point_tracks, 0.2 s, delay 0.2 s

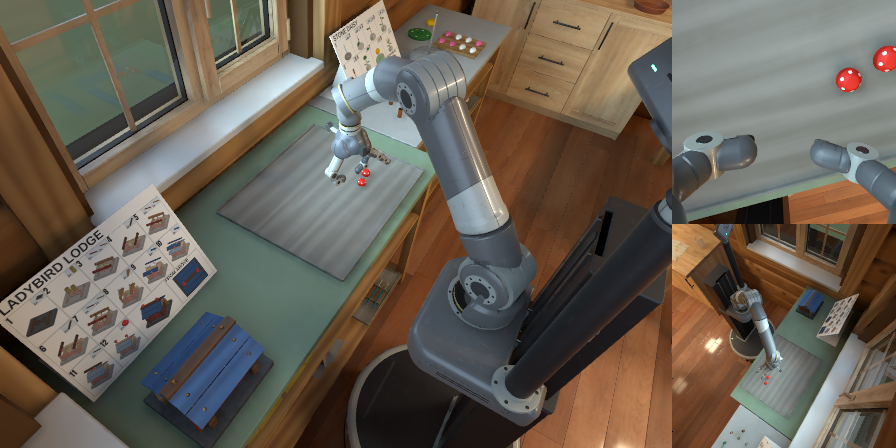R 44 -148 1344, 3 66 75, 79 -48 39, 40, tips 0 -33 158, 30 124 157, 0 31 160, -30 125 156. Base. Camera 1025, 4 -66 -75
0: (349.2, 144.4, 1.254)
1: (341.7, 179.4, 1.333)
2: (356.7, 170.9, 1.356)
3: (0.000, -0.033, 0.158)
4: (0.030, 0.124, 0.157)
5: (0.000, 0.031, 0.160)
6: (-0.030, 0.125, 0.156)
base: (0.000, 0.000, 0.000)

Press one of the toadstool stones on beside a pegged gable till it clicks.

0: (366.7, 133.1, 1.345)
1: (356.5, 164.7, 1.429)
2: (372.7, 159.7, 1.444)
